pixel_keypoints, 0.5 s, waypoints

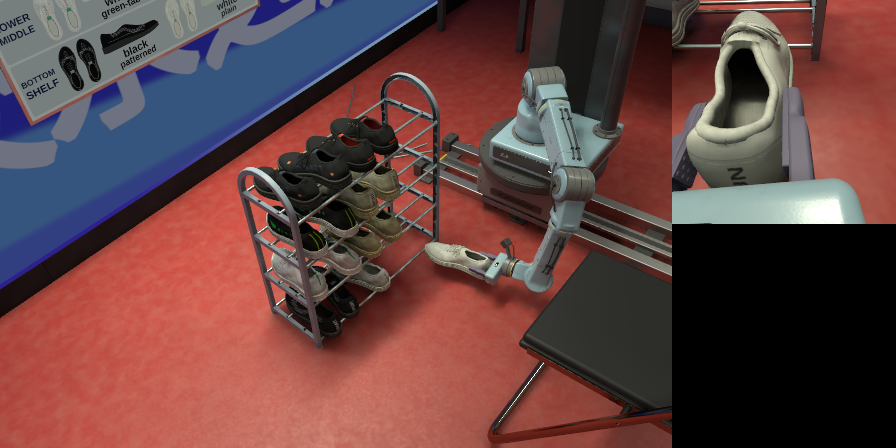R 477 104 2023, -75 -31 58, 60 -69 40, 54. Base. Camera 1593, -10 -73 -67

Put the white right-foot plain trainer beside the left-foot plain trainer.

R648591482610579485622557481
